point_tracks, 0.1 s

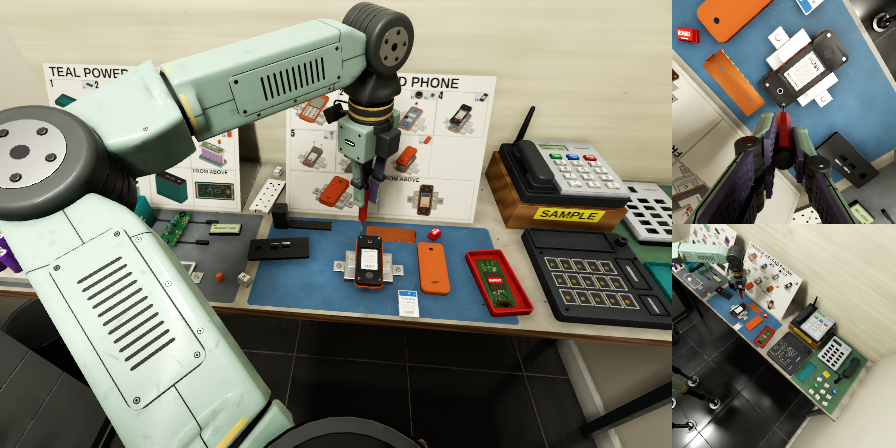R 49 -53 574, 0 70 71, -69 52 -51, 13. Base. Head 4 45. Camera 1320, 0 -70 -71
0: (367.6, 131.0, 0.489)
1: (368.9, 188.5, 0.583)
2: (356.8, 197.3, 0.566)
base: (0.000, 0.000, 0.000)
head: (0.065, 0.790)

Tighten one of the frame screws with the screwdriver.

0: (367.9, 131.0, 0.489)
1: (364.2, 189.3, 0.581)
2: (361.8, 196.4, 0.567)
